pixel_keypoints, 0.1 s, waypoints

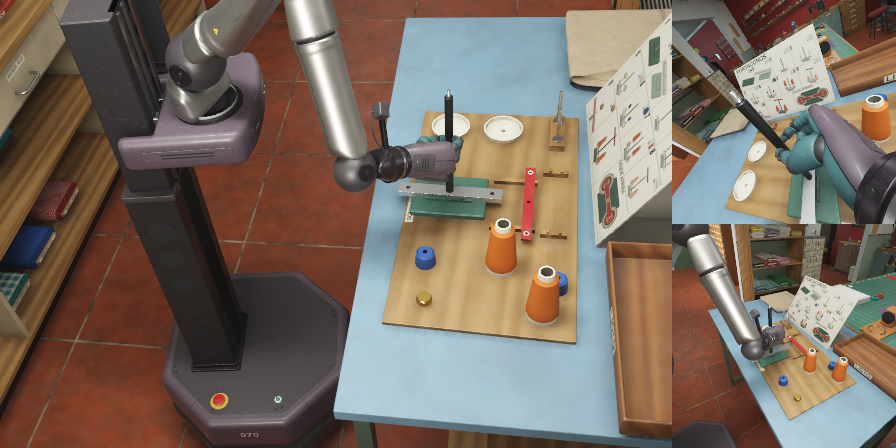R 212 -161 1507, 35 -36 86, 94 18 -31, 0, tips 14 37 123, 16 60 126, 7 44 64, -10 41 57, -21 41 52. Base. Camera 1186, -11 -68 -73

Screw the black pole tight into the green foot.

R576393510607371500613374500t508537479i509457472m500500501r500501499l501499501 B500500500
